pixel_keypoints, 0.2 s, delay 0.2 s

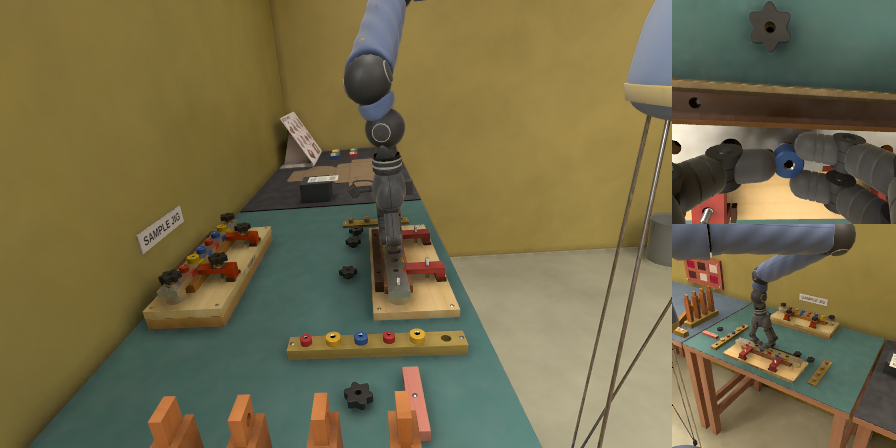R 127 49 843, 12 89 44, 5 -44 90, 11, tips 0 -17 157, 15 17 160, -15 15 160. Camera 426, -9 -93 -36

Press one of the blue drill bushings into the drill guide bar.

R553464504555540509555533498t500508497i500490495m500492496
